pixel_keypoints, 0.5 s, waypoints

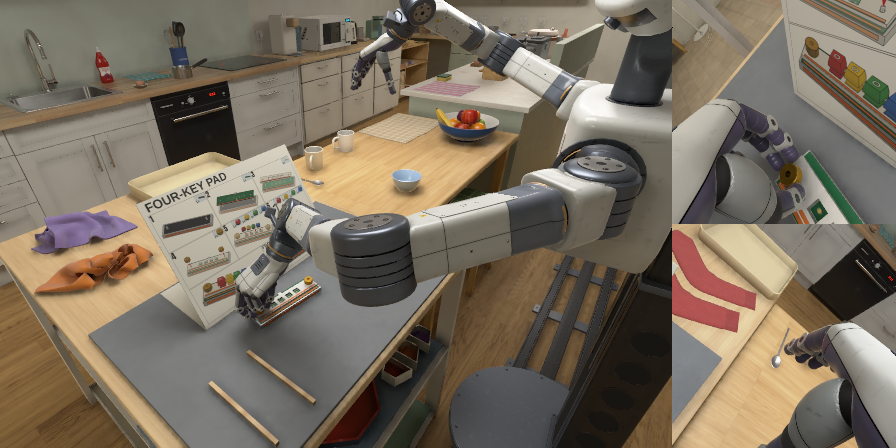R 100 -369 1025, 3 85 53, -83 -28 49, 96, tips 15 -12 123, 21 106 124, 4 106 125, -13 107 122, -28 104 102. L -168 181 826, 2 84 54, 84 -30 45, 20, tips 16 -30 124, 24 -65 125, 6 -64 125, -10 -42 59, -23 -42 53. Base. Camera 633, -3 -85 -53

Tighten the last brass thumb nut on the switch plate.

R537222500555299500517292500 L415557502426617499420626502t500493499i499504500m501505499r500502507l501503507 B500501500
